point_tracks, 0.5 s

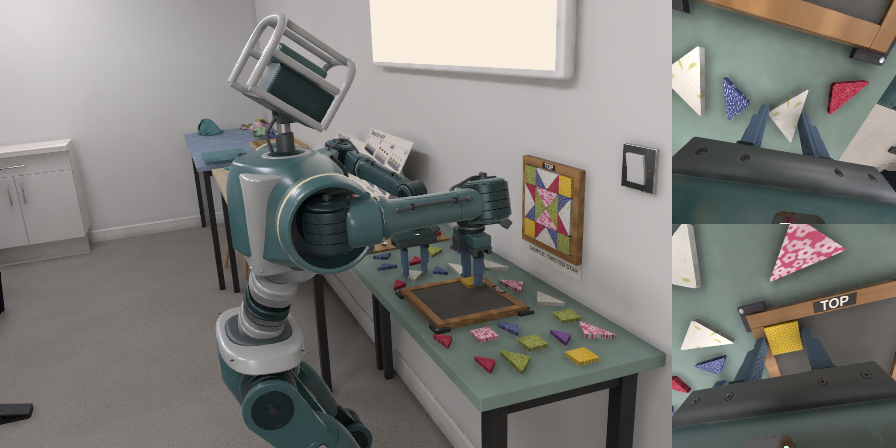R 338 130 1531, 8 95 29, 27 26 -93, 49. L 209 121 1636, 7 95 29, -96 15 -24, 41. Base. Camera 628, -8 -95 -29
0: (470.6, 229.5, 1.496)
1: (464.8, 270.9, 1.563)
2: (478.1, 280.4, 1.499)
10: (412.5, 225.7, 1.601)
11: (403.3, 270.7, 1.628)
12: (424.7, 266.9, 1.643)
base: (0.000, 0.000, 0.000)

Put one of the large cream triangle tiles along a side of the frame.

0: (471.9, 221.7, 1.488)
1: (462.3, 261.0, 1.573)
2: (483.5, 275.6, 1.472)
10: (412.2, 216.5, 1.590)
11: (404.9, 261.7, 1.619)
12: (422.8, 258.5, 1.631)
